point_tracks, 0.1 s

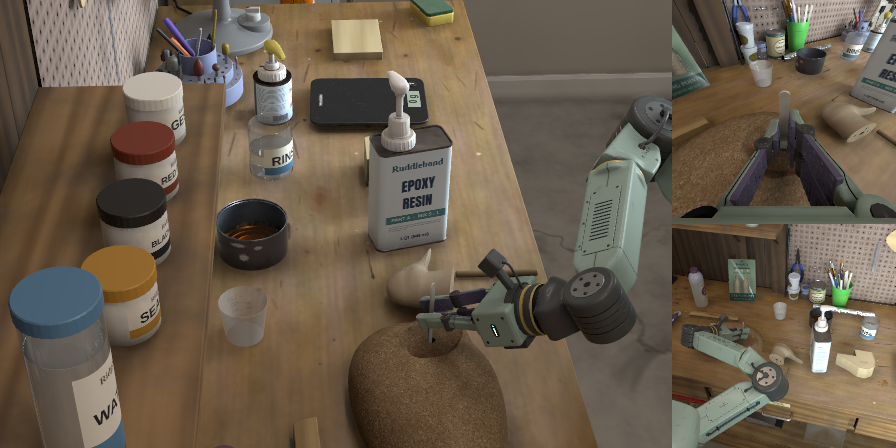R 128 122 1480, -74 11 67, 54 -50 68, 8. Base. Camera 1980, 0 -81 -59
0: (508.6, 310.4, 1.401)
1: (427.1, 321.3, 1.471)
2: (437.2, 309.4, 1.490)
base: (0.000, 0.000, 0.000)

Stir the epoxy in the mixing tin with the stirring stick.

0: (511.0, 310.5, 1.401)
1: (430.8, 319.6, 1.474)
2: (438.1, 311.1, 1.487)
